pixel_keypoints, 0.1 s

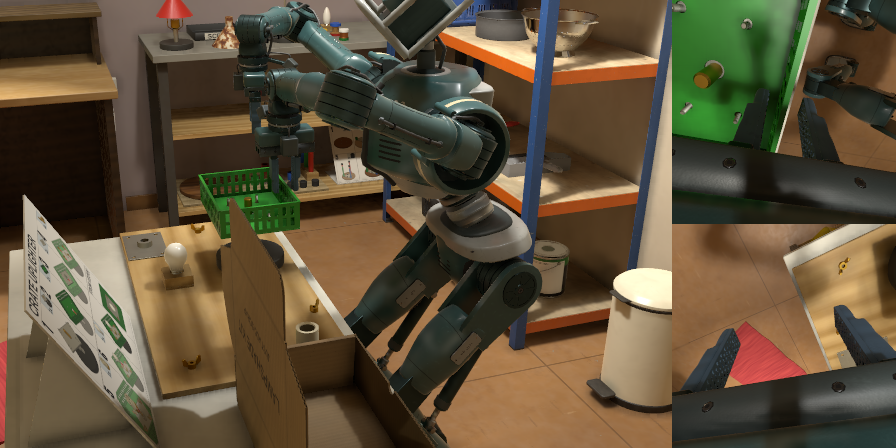R -183 -231 1936, 0 92 39, 13 39 -91, 91. L -103 -79 1730, -1 91 41, 95 -12 30, 30. Base. Camera 1522, 0 -92 -39

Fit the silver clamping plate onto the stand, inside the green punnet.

R400273486402345478402359494 L449334487
